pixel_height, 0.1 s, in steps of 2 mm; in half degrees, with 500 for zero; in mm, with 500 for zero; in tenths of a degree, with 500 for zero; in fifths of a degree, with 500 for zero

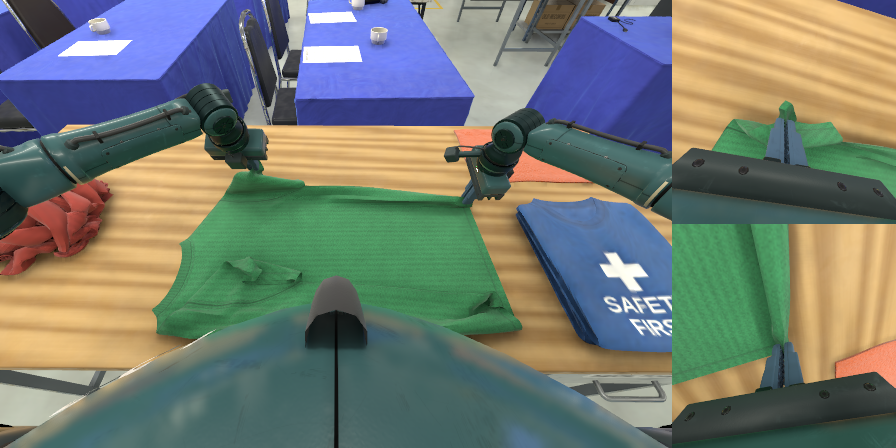R 318 474 452, 2 98 18, -1 -18 98, 4. L -196 414 501, 1 89 45, 100 0 -1, 3. Base. Head 0 52. Camera 1315, 0 79 62, 100 0 0

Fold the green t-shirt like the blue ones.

R469199422505500500497 L247167457499500500498 B500500500 E500500
